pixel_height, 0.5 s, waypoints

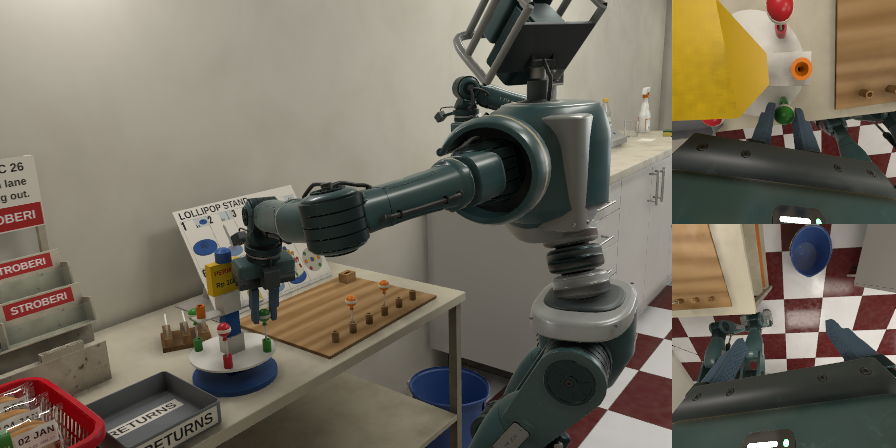R 345 247 1610, 0 100 0, 53 0 85, 110. L -165 434 1069, -9 99 13, 89 2 46, 25. Base. Camera 565, -1 24 97, 100 6 0

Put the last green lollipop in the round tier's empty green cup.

R465164318 L263314130500500500515 B500500500
